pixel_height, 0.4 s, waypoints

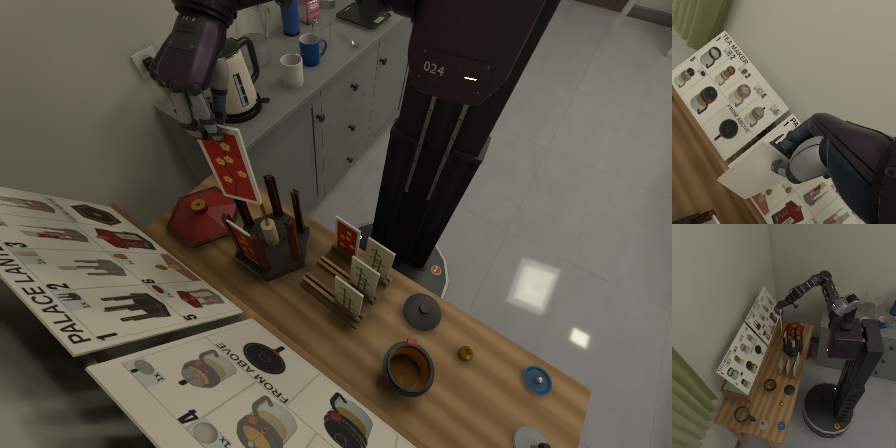R -146 266 304, -5 99 -14, -31 -15 -94, 0, tips 13 32 104, 20 44 106, 5 45 105, -9 36 47, -18 35 43. Base. Camera 732, 1 84 54, 100 -1 0

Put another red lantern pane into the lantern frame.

R235135437500450500500t502514495i498493497m499493496r500500500l500500500 B500500500
